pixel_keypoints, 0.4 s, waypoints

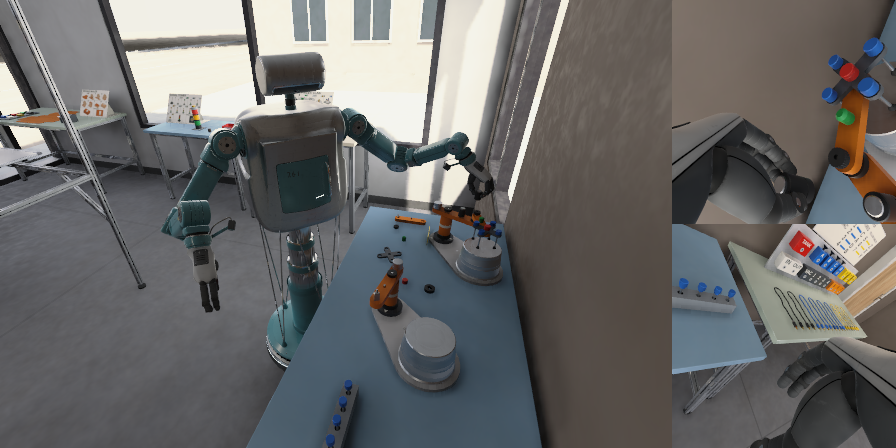R -315 189 849, 3 85 52, 26 50 -83, 59, tips 15 10 124, 21 84 125, 4 84 126. L 566 -123 1296, 19 71 68, -78 -31 55, 18, tips 15 -31 124, 21 -64 125, 4 -64 125. Base. Camera 852, -3 -85 -53

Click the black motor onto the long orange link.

R368552500380590504378624496t500499500i500500500m500500500 L637430438632467439638470443t502478492i500514496m500508497 B500500500
